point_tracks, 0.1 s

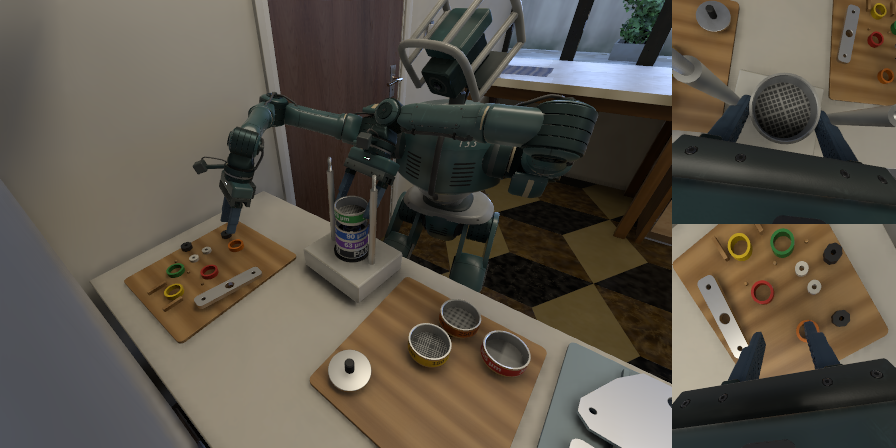R -272 -3 802, -31 87 38, -50 -49 71, 49. L 40 -40 711, -38 91 17, -69 -40 60, 76. Base. Camera 573, -4 -81 -59
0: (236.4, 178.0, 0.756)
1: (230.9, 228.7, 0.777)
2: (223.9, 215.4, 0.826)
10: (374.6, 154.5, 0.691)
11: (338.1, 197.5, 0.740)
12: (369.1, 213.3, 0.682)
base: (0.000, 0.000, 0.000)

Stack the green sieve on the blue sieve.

0: (214.1, 187.7, 0.751)
1: (210.1, 238.9, 0.770)
2: (202.4, 225.5, 0.817)
10: (374.7, 154.6, 0.691)
11: (339.1, 198.0, 0.738)
12: (368.2, 212.8, 0.684)
